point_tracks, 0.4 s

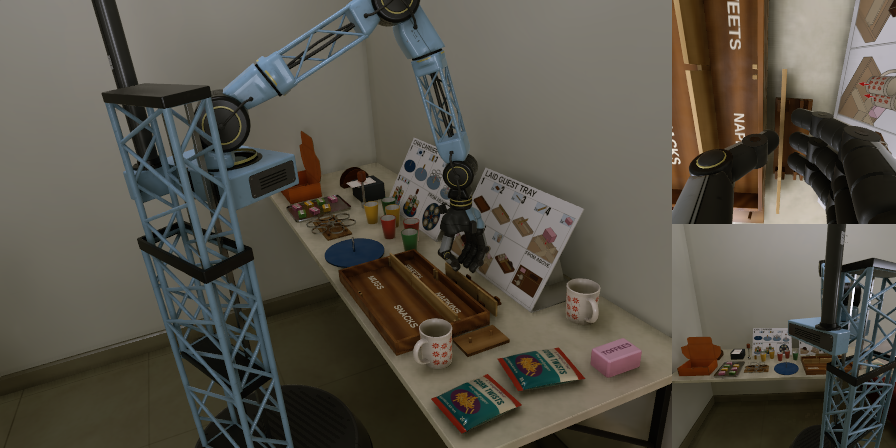R 362 110 1456, 11 90 41, 93 -24 27, 11, tips 0 -18 175, 30 17 178, 0 16 178, -30 16 178. Base. Camera 822, -12 -91 -40
0: (460.2, 223.7, 1.407)
1: (455.9, 262.7, 1.452)
2: (465.3, 260.0, 1.461)
3: (0.000, -0.018, 0.175)
4: (0.030, 0.017, 0.178)
5: (0.000, 0.016, 0.178)
6: (-0.030, 0.016, 0.178)
base: (0.000, 0.000, 0.000)

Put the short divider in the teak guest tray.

0: (460.9, 233.9, 1.419)
1: (456.7, 272.3, 1.464)
2: (465.9, 269.5, 1.472)
3: (0.000, -0.018, 0.176)
base: (0.000, 0.000, -0.001)
